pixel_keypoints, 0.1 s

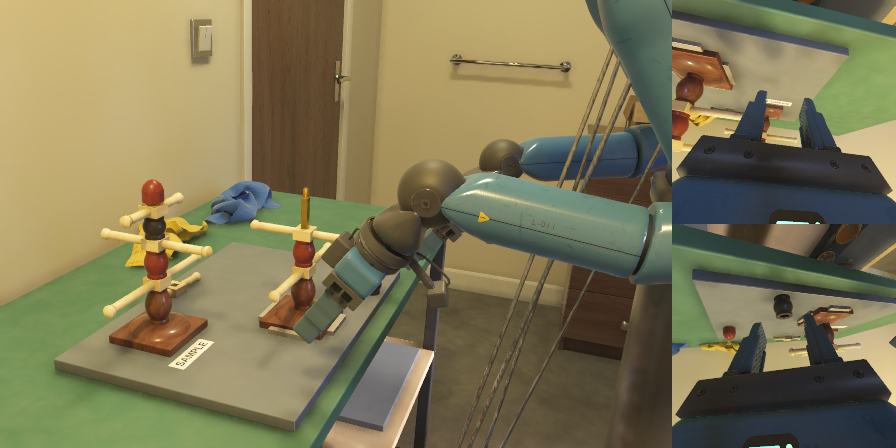R 113 49 1090, -73 68 10, 18 33 -93, 48. L -26 119 803, -58 68 44, -34 29 -90, 42. Base. Camera 480, 4 -95 -32

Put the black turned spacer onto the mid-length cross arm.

R617470501560531501571554501 L541558490472671489490638490 B500500500
